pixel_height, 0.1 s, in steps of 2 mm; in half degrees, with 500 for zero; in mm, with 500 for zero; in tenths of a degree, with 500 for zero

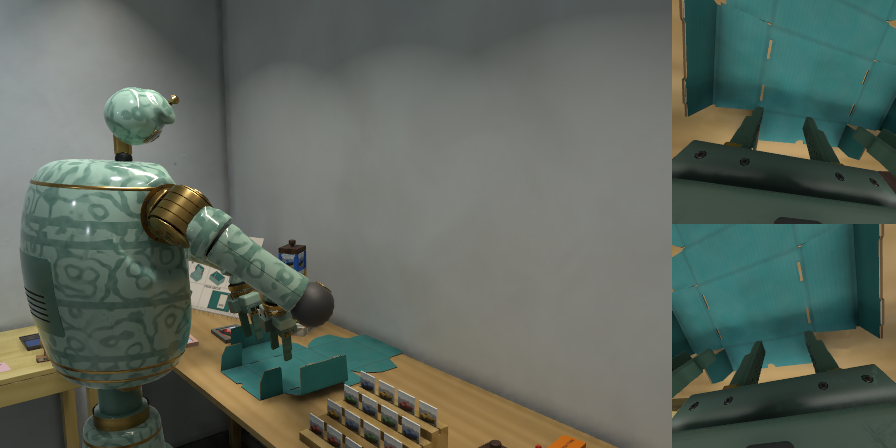R -150 596 1523, 4 97 23, 57 16 -81, 56. L -240 597 1649, 22 98 -3, 58 -15 -80, 56. Base. Camera 1459, 0 17 99, 100 1 0

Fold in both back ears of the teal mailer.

R297341439494500497508 L263323439505500505507
